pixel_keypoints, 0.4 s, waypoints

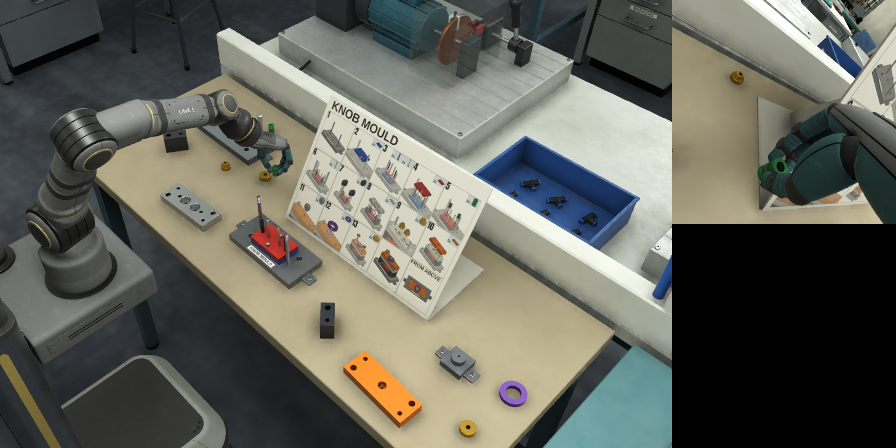R -136 -126 1590, 0 70 71, 98 -13 13, 8, tips 13 29 104, 18 50 105, 3 47 105. Base. Camera 1151, 0 -70 -71

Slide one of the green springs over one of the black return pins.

R442411406440478412450477411t500509497i499494498m500498499 B500500500
